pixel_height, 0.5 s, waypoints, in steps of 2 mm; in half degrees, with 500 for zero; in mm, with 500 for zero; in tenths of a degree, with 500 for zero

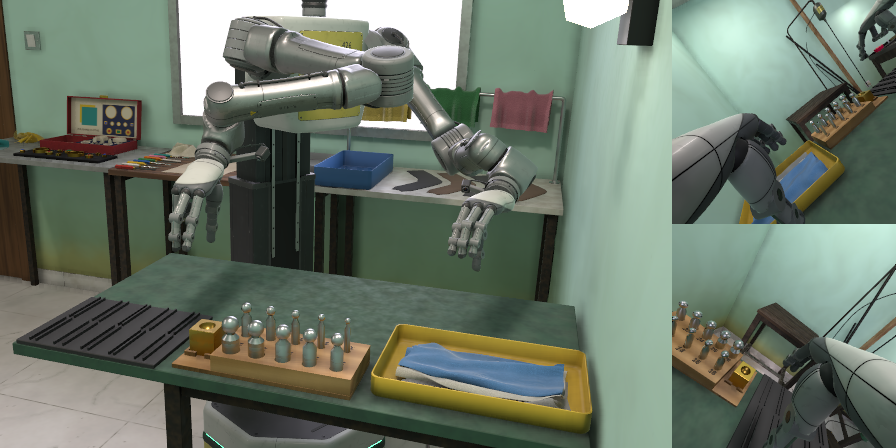R -235 356 1110, -5 98 -18, -28 -19 -94, 104, tips 9 -10 133, 26 113 135, 7 112 136, -11 44 71. L 243 375 1111, -26 87 -42, 44 49 75, 93, tips 10 4 133, 25 -106 136, 6 -106 136, -11 -107 132. Base. Camera 1303, 1 28 96, 100 -2 0

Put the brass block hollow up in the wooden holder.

R197235474498500501500t500500500m500500500r499500500 L465255464500498500501t499500501m500500500r500500500 B500500500
